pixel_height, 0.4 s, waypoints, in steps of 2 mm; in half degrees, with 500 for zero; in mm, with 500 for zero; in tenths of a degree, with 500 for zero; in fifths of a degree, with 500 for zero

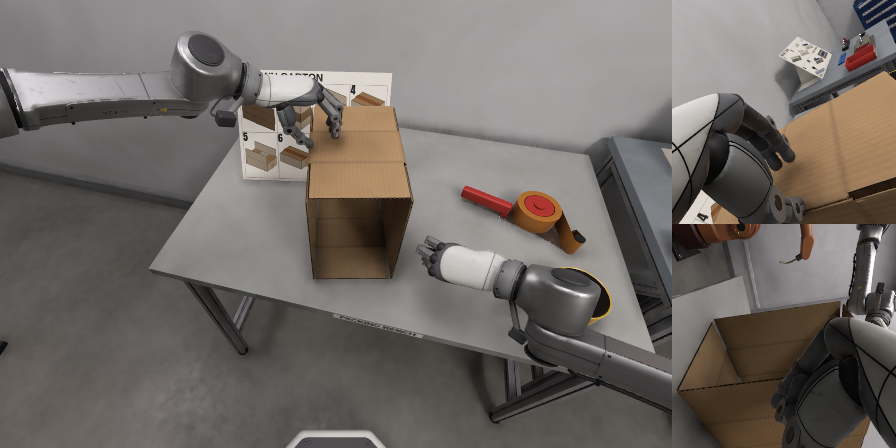R 182 553 357, -21 63 75, -95 -33 1, 0, tips 23 48 87, 19 52 135, 6 47 81, -11 44 71. L -30 395 525, 36 93 10, -90 37 -25, 35, tips 14 -25 134, 25 -76 135, 7 -77 135, -11 -77 131. Base. Head 0 52. Camera 1485, 0 79 62, 100 0 0

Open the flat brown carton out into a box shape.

R418259472531504482500t500500500i500500500m500500500r500500500 L319137542500500499509t498508501m500500500r500500500 B500500500
